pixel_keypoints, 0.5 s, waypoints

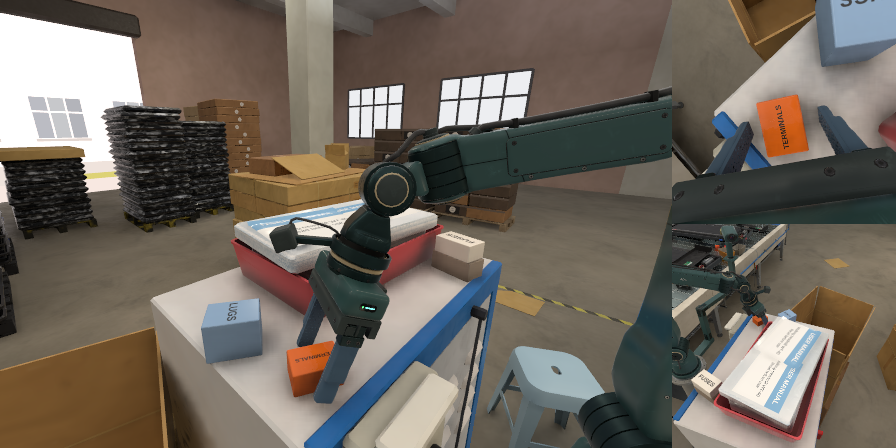R -24 163 359, -36 92 16, -32 -28 91, 79. Camera 1412, 0 -96 -29

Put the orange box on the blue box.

R515568500485728562473680450
